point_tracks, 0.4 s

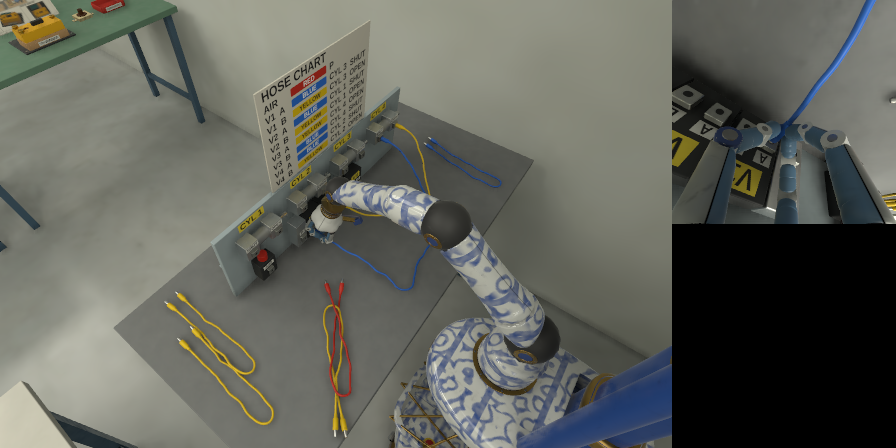R -49 30 1211, -23 45 86, -53 69 -50, 5, tips 0 -13 145, 6 6 144, -4 9 142. Base. Camera 1042, 0 -61 -79
0: (327.4, 214.4, 1.108)
1: (321.4, 229.8, 1.218)
2: (317.0, 235.5, 1.205)
3: (0.000, -0.013, 0.145)
4: (0.006, 0.006, 0.144)
5: (-0.004, 0.009, 0.142)
base: (0.000, 0.000, 0.000)

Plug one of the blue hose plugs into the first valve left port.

0: (324.6, 212.6, 1.111)
1: (319.0, 227.1, 1.222)
2: (313.6, 234.1, 1.207)
3: (0.000, 0.009, 0.132)
4: (-0.015, -0.009, 0.125)
5: (0.013, -0.007, 0.127)
